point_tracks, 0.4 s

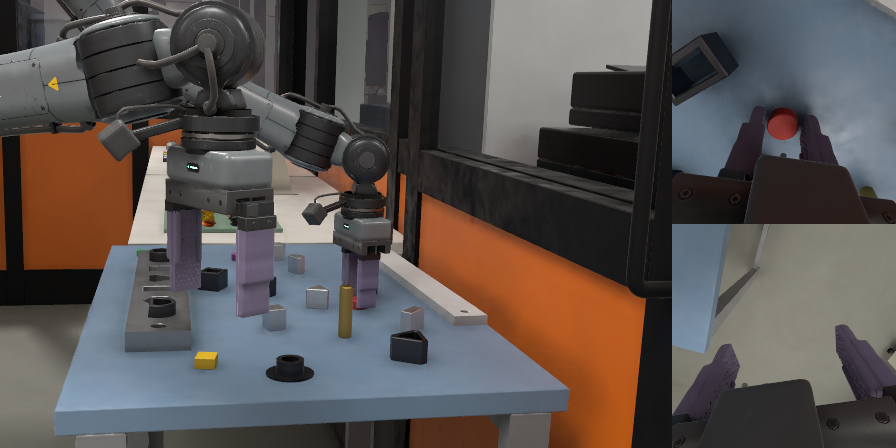R -104 56 724, -3 98 17, 67 15 -73, 94. L 35 108 1240, -3 99 17, 44 16 -88, 36. Base. Camera 333, 3 -99 -17
0: (217.5, 150.5, 0.703)
1: (181.9, 274.4, 0.765)
2: (255.1, 301.1, 0.682)
10: (361.0, 216.3, 1.220)
11: (366.8, 299.5, 1.215)
12: (349.7, 290.5, 1.264)
base: (0.000, 0.000, 0.000)

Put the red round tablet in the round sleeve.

0: (217.2, 150.6, 0.704)
1: (181.7, 274.5, 0.766)
2: (254.8, 301.2, 0.682)
10: (360.7, 213.7, 1.219)
11: (363.6, 295.4, 1.223)
12: (352.2, 289.4, 1.256)
